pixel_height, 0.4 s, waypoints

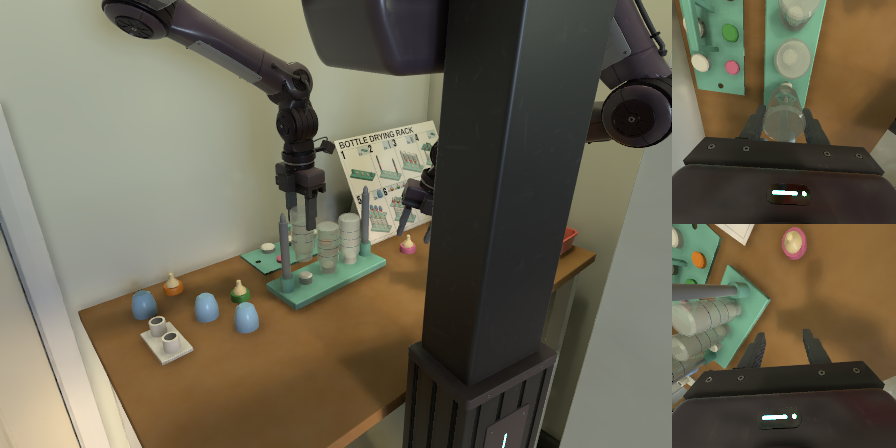R 174 440 909, -27 96 13, 96 28 -9, 53. L -79 384 868, 0 100 0, 68 0 -73, 51. Base. Camera 556, -1 41 91, 100 1 0

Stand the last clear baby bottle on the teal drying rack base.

R413233117501500499500 L303230147500500500490 B500500500
